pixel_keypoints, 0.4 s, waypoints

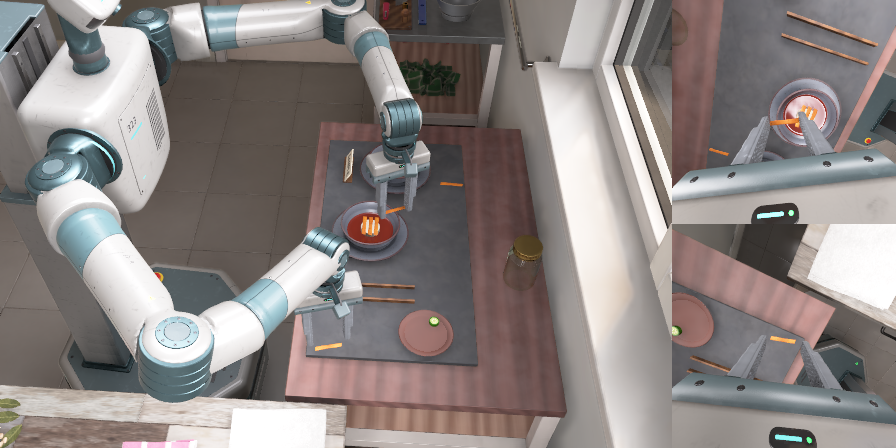R -16 222 1400, 1 67 74, -98 16 -12, 64. L 133 -36 1579, 2 67 74, -93 27 -23, 54. Base. Camera 1255, -1 -67 -74

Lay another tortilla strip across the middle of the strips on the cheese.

R490610500 L539427511522484516552483505
